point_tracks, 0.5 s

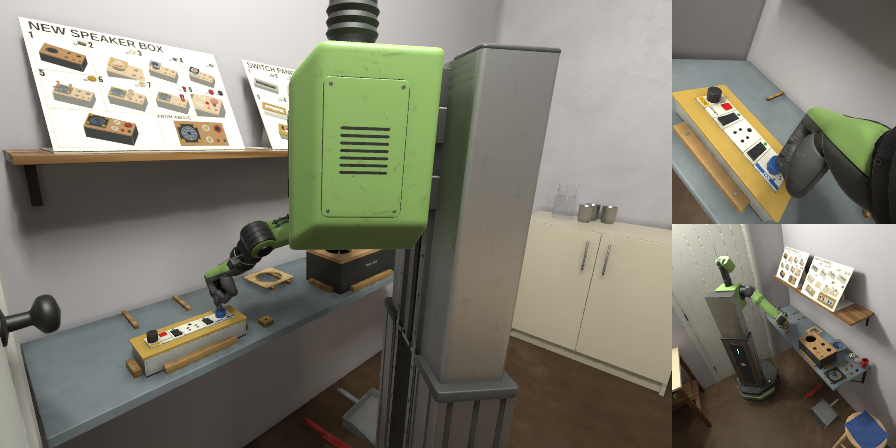R -296 208 876, -7 97 24, -90 -17 41, 0, tips 21 43 81, 18 44 123, 7 43 75, -10 40 66. Base. Camera 1271, 3 -97 -25
0: (218.5, 260.4, 0.848)
1: (221.7, 306.0, 0.872)
2: (215.8, 303.9, 0.880)
3: (0.021, 0.043, 0.081)
4: (0.018, 0.044, 0.123)
5: (0.007, 0.043, 0.075)
6: (-0.010, 0.040, 0.066)
base: (0.000, 0.000, 0.000)

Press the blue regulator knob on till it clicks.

0: (217.6, 253.0, 0.847)
1: (220.2, 298.7, 0.872)
2: (214.3, 296.6, 0.880)
3: (0.021, 0.044, 0.080)
4: (0.016, 0.053, 0.126)
5: (0.006, 0.043, 0.075)
base: (0.000, 0.000, 0.002)
